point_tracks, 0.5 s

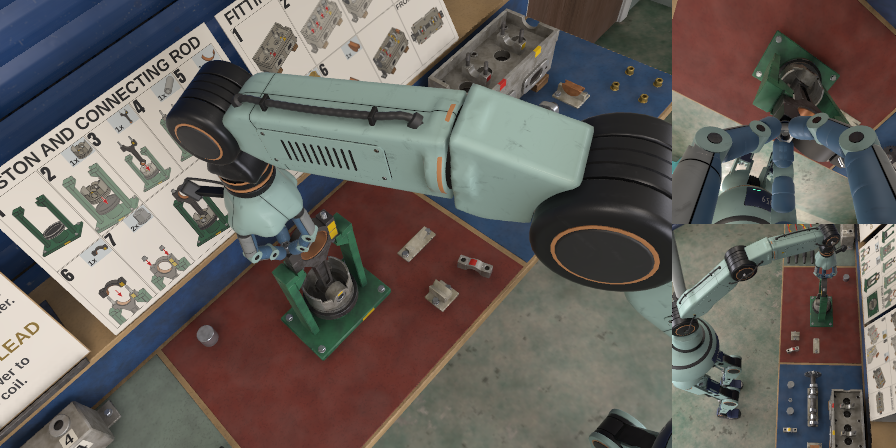R -68 28 717, 18 53 83, 66 -69 30, 8, tips 0 -11 146, 11 7 145, -10 5 146. Base. Camera 863, -17 -53 -83
0: (257.7, 192.0, 0.618)
1: (277.0, 250.9, 0.713)
2: (291.4, 236.4, 0.721)
3: (0.000, -0.011, 0.146)
4: (0.011, 0.007, 0.145)
5: (-0.010, 0.005, 0.146)
base: (0.000, 0.000, 0.000)

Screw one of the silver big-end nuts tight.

0: (256.0, 188.9, 0.612)
1: (272.4, 253.4, 0.705)
2: (293.1, 229.3, 0.720)
3: (0.000, -0.020, 0.146)
4: (0.019, 0.011, 0.146)
5: (-0.017, 0.009, 0.146)
